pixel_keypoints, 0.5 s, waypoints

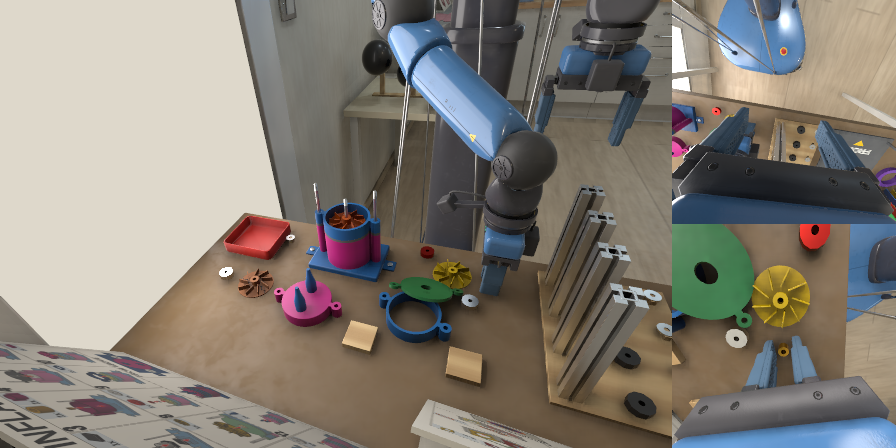R 260 95 584, 8 79 60, 36 -59 73, 24. L 379 -143 548, 8 80 60, 93 15 -33, 94. Base. Camera 462, -8 -80 -60

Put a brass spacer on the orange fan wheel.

R668498499652592509653573490 L766240500 B500500500
